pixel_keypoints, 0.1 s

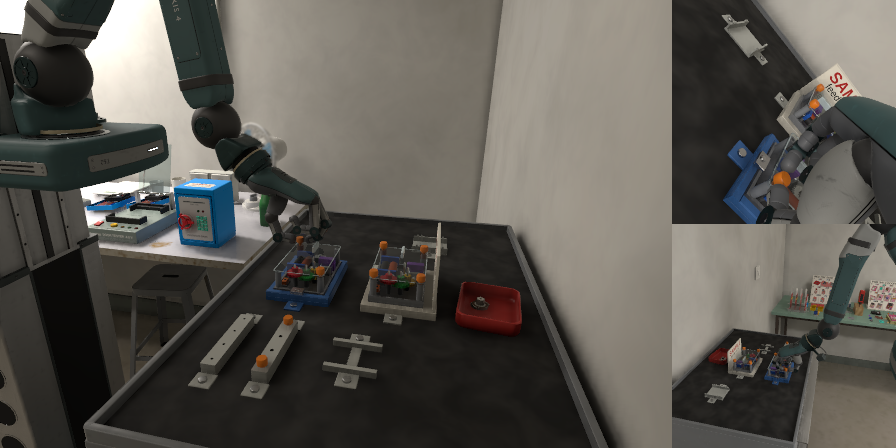R -58 36 716, 8 97 21, 98 -4 -20, 6, tips 17 31 106, 18 62 108, 6 43 71. Base. Camera 315, 1 -94 -33

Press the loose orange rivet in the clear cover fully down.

R457420497457527498472527498t500500500i500500500m500500502 B500500500
